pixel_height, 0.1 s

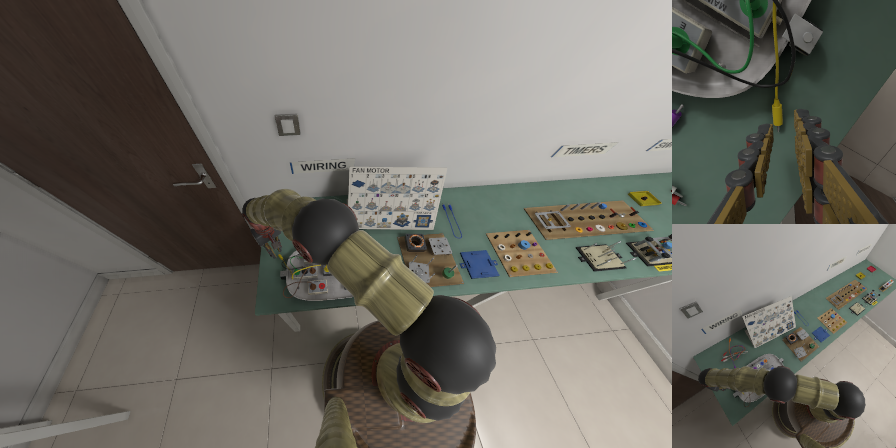R -251 845 431, 0 100 0, -78 0 -62, 20. Base. Camera 927, 0 83 56, 100 0 0

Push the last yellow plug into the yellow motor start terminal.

R275250080500500500500 B500500500
